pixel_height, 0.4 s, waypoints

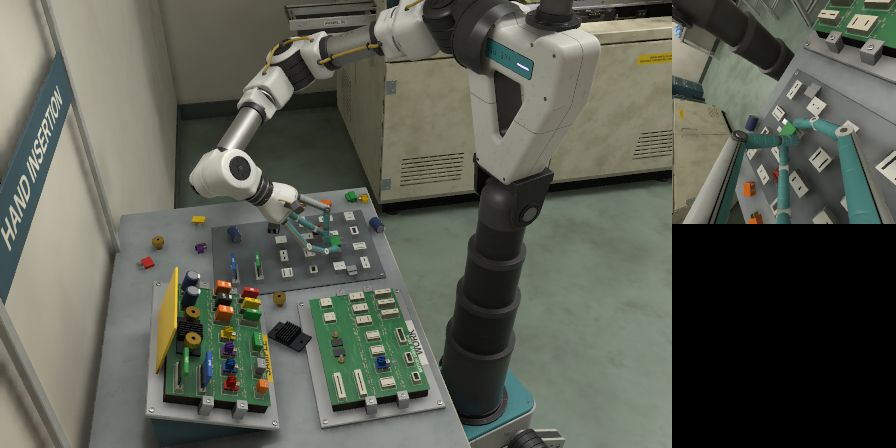R -9 847 1042, 68 71 19, -68 71 -19, 29, tips 0 19 187, 19 12 201, -18 10 201. Base. Camera 892, 0 61 79, 100 1 0

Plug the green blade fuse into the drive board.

R337235059487494503485t500500500i487499497m513499497
